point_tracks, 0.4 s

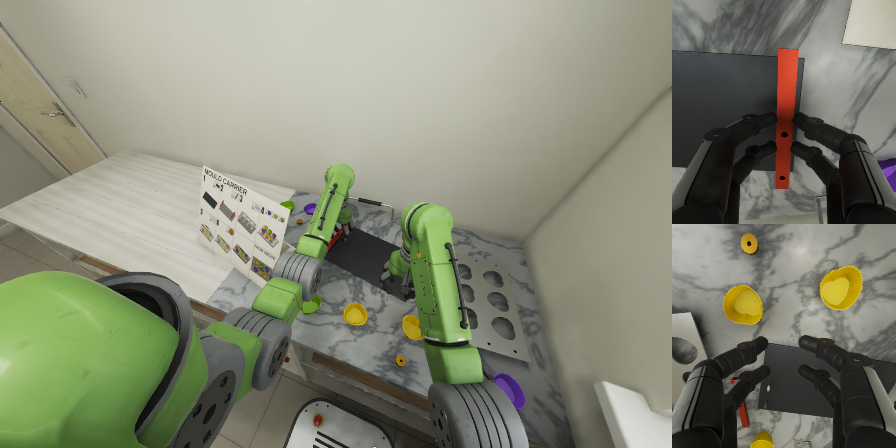R 176 175 619, 0 70 72, -93 -26 25, 32, tips 18 -24 146, 18 24 147, -18 24 147, -18 -24 147. L 9 38 836, 0 70 72, -86 -37 36, 14, tips 18 16 146, 18 -14 145, -18 -15 145, -18 15 145. Base. Head 21 46. Camera 693, 0 -70 -72
0: (408.9, 261.2, 0.533)
1: (408.2, 289.4, 0.612)
2: (389.3, 283.2, 0.625)
3: (0.018, -0.024, 0.146)
4: (0.018, 0.024, 0.147)
5: (-0.018, 0.024, 0.147)
6: (-0.018, -0.024, 0.147)
10: (337.8, 209.5, 0.750)
11: (333.6, 231.5, 0.842)
12: (341.5, 235.1, 0.830)
13: (0.018, 0.016, 0.146)
14: (0.018, -0.014, 0.145)
15: (-0.018, -0.015, 0.145)
16: (-0.018, 0.015, 0.145)
base: (0.000, 0.000, 0.000)
head: (0.366, 0.797)

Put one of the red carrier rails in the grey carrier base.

0: (408.9, 261.3, 0.533)
1: (408.3, 289.4, 0.612)
2: (389.2, 283.2, 0.625)
3: (0.018, -0.025, 0.147)
10: (339.5, 209.0, 0.768)
11: (336.8, 231.4, 0.858)
12: (341.4, 233.4, 0.850)
13: (0.018, 0.013, 0.144)
14: (0.018, -0.009, 0.143)
15: (-0.018, -0.009, 0.143)
16: (-0.018, 0.010, 0.144)
